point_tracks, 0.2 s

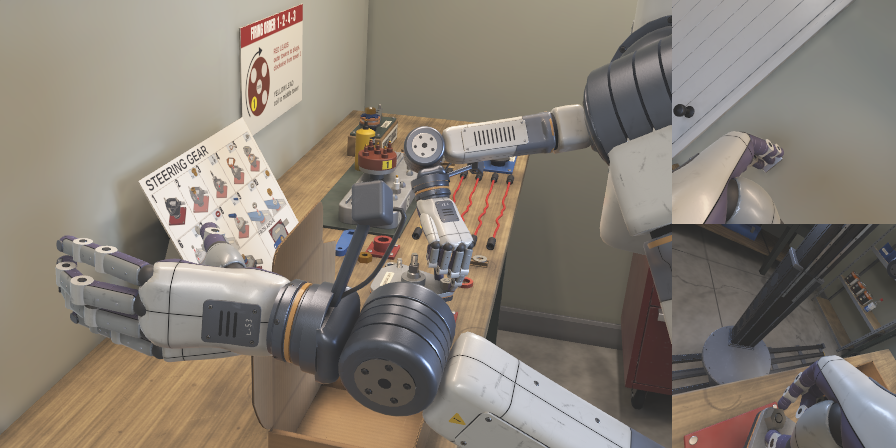R 187 93 1357, -11 91 40, 43 41 -80, 12, tips 15 27 125, 15 66 126, 6 43 73, -10 40 64, -22 39 58. L -152 16 632, -58 -36 73, 81 -13 58, 96, tips 15 12 123, 21 -106 124, 4 -106 125, -13 -107 122, -28 -104 102. Base. Camera 725, 2 -92 -39
0: (456.9, 213.3, 1.309)
1: (440.0, 273.3, 1.370)
2: (450.3, 282.0, 1.344)
3: (0.015, 0.027, 0.125)
4: (0.015, 0.066, 0.126)
5: (0.006, 0.043, 0.073)
6: (-0.010, 0.040, 0.064)
7: (-0.022, 0.039, 0.058)
10: (214.3, 309.1, 0.544)
11: (209.3, 232.8, 0.665)
12: (70.5, 253.6, 0.599)
13: (0.015, 0.012, 0.123)
14: (0.021, -0.106, 0.124)
15: (0.004, -0.106, 0.125)
16: (-0.013, -0.107, 0.122)
17: (-0.028, -0.104, 0.102)
base: (0.000, 0.000, 0.000)

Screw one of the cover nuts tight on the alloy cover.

0: (457.0, 213.8, 1.309)
1: (440.0, 275.0, 1.366)
2: (451.1, 281.0, 1.350)
3: (0.015, 0.032, 0.124)
4: (0.015, 0.060, 0.126)
6: (-0.010, 0.040, 0.066)
7: (-0.021, 0.039, 0.059)
10: (214.7, 309.2, 0.544)
11: (209.7, 232.8, 0.665)
12: (70.9, 253.6, 0.598)
